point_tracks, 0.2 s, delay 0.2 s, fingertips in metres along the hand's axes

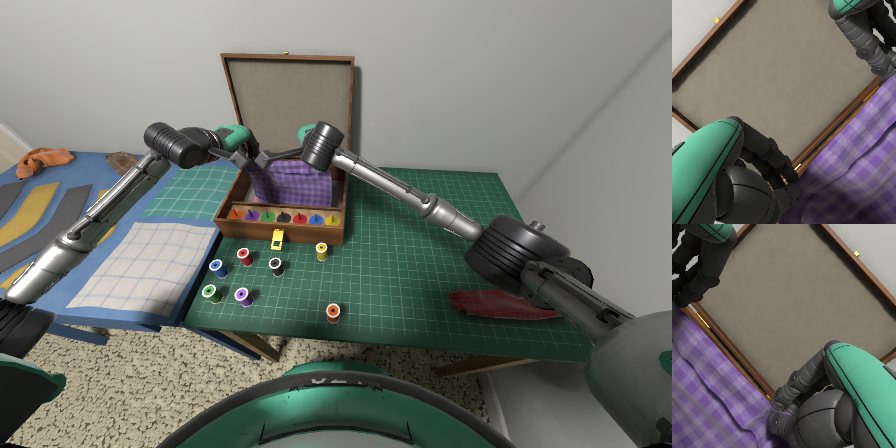R -62 -167 583, 0 27 96, -24 -93 27, 0, tips 15 39 125, 21 52 126, 4 50 125, -12 47 122, -28 49 109. L -219 -168 587, 3 28 96, -29 92 -26, 0, tips 16 -43 123, 21 -57 125, 5 -55 124, -13 -51 122, -28 -53 109. Base. Head 0 48. Camera 550, 0 -61 -79
0: (305.1, 127.4, 0.467)
1: (311.9, 162.2, 0.580)
2: (310.3, 155.7, 0.585)
3 thumb: (0.015, 0.039, 0.125)
4 index: (0.021, 0.052, 0.126)
5 middle: (0.004, 0.050, 0.125)
6 ring: (-0.012, 0.047, 0.122)
7 little: (-0.028, 0.049, 0.109)
10: (229.0, 127.4, 0.472)
11: (249.8, 162.2, 0.585)
12: (252.8, 155.8, 0.590)
13 thumb: (0.016, -0.043, 0.123)
14 index: (0.021, -0.057, 0.125)
15 middle: (0.005, -0.055, 0.124)
16 ring: (-0.013, -0.051, 0.122)
17 little: (-0.028, -0.053, 0.109)
base: (0.000, 0.000, 0.000)
head: (0.000, 0.839)

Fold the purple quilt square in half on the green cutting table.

0: (306.6, 129.2, 0.481)
1: (313.0, 162.9, 0.594)
2: (311.3, 156.4, 0.599)
3 thumb: (0.016, 0.049, 0.122)
4 index: (0.020, 0.045, 0.123)
5 middle: (0.004, 0.049, 0.125)
6 ring: (-0.012, 0.046, 0.122)
10: (232.5, 128.8, 0.488)
11: (252.1, 162.4, 0.601)
12: (255.0, 156.1, 0.606)
13 thumb: (0.016, -0.046, 0.122)
14 index: (0.020, -0.054, 0.124)
base: (0.000, 0.000, 0.001)
